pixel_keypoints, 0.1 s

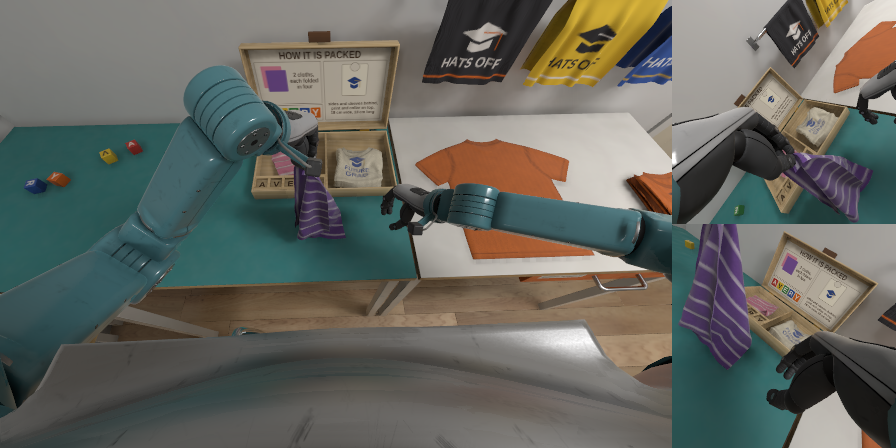R 132 -14 616, -26 52 82, -26 -85 45, 28, tips 15 26 124, 21 68 125, 4 69 125. L -56 -114 475, 2 42 91, -31 86 -40, 0, tips 16 -43 122, 20 -56 125, 4 -54 123. Base. Head -3 61. Camera 1420, 0 -49 -87

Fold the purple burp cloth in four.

R580447498553507489547479496t500499500i500501500m500500500 L458322484468410488471398488t501490496i500510496m500501500 B500500500
